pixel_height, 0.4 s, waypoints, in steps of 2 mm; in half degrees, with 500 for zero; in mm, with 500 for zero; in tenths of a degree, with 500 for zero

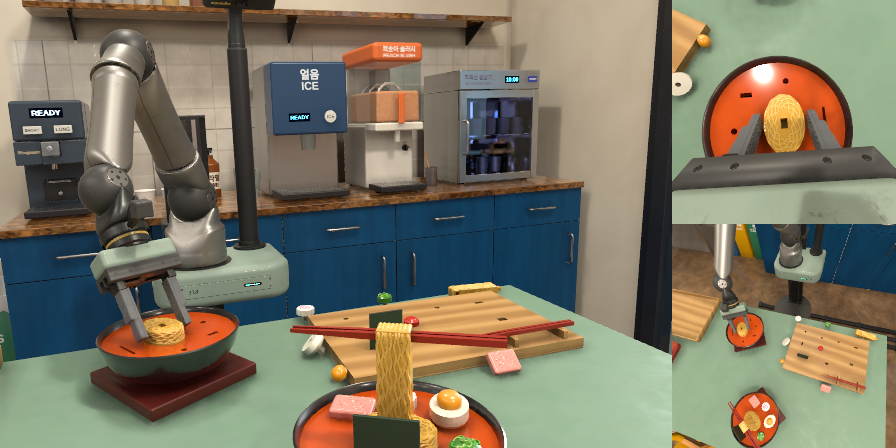R -255 275 725, 42 82 -38, -67 0 -75, 57. Base. Camera 1224, -1 19 98, 100 3 0

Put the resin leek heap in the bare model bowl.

R158309483500500500500
